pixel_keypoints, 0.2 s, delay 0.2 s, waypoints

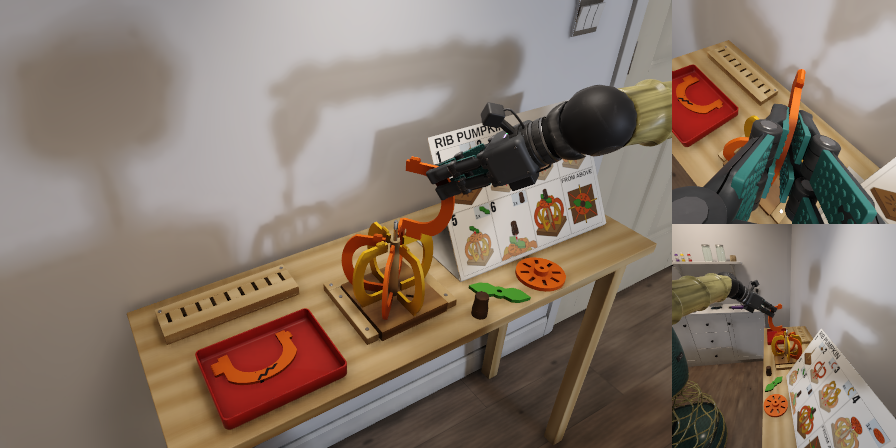R 169 -68 817, -70 27 67, 48 -51 71, 6. Camera 730, -3 -82 -58

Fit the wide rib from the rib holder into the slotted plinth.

R691441600622487580624478575
